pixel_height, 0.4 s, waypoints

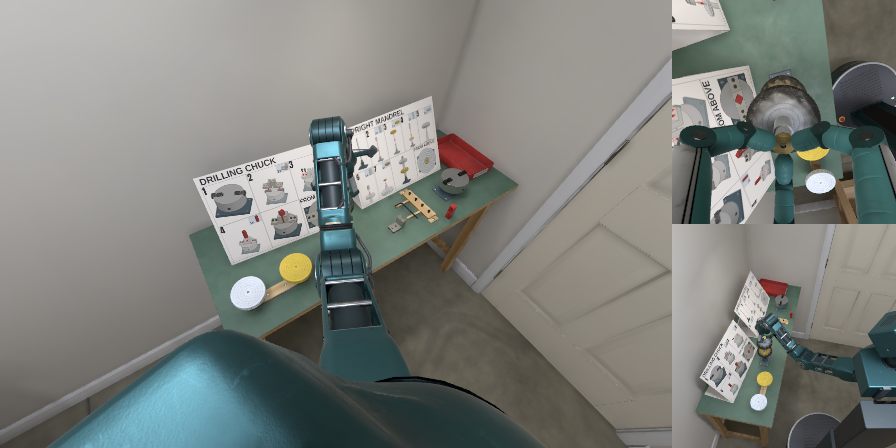R 3 557 535, 0 100 0, -23 0 -97, 18, tips 0 -18 135, 15 8 136, -15 9 136. Base. Head 46 52. Camera 825, 0 79 61, 100 0 0

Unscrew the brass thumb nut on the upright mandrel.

R336193267500570501507t500497500i504502500m496502500 B500500500
